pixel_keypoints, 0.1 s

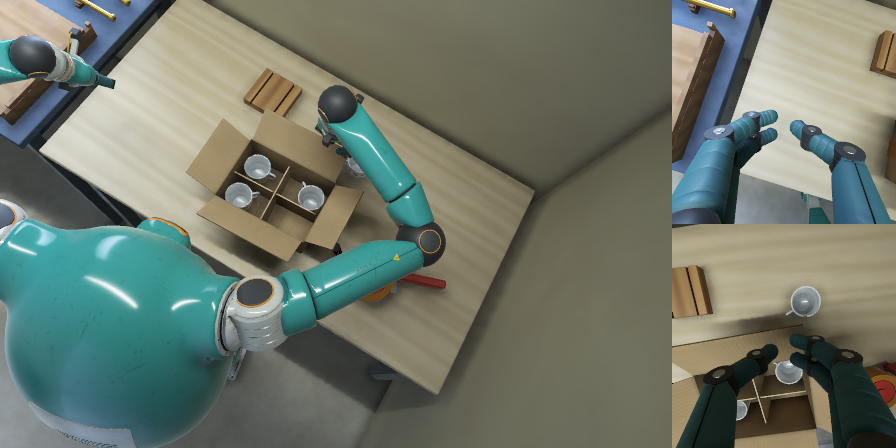R 3 -188 1129, 0 14 99, 82 57 -8, 12, tips 0 -15 145, 12 14 147, -12 14 146. L -539 -326 1106, 2 -11 99, 96 29 1, 13, tips 0 15 145, 12 -15 147, -12 -14 147. Base. Camera 1991, 11 -30 -95

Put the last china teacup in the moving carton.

R518333538512361533519371532t500500500i500500500m500500500 L235269500270287500259283500t500500500i500501500m500500500 B500500500
